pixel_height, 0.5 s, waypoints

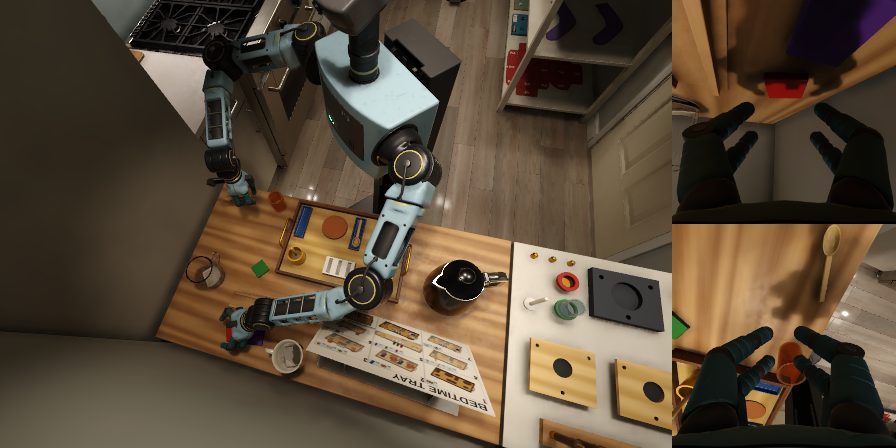R -386 919 506, 0 100 -1, -8 1 100, 21, tips 19 -19 131, 19 18 131, -19 18 131, -19 -18 131. L -419 978 73, -71 69 -13, 19 0 -98, 62, tips 19 39 131, 19 -39 131, -19 -38 131, -19 39 131. Base. Camera 1035, -8 92 39, 100 9 0

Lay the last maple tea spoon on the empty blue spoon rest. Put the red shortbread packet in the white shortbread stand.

R239190046500504500501t500500500i500501500m500500500r500500500 L228330057500500500501t500500500i500500500m500500500r500500500 B500500501
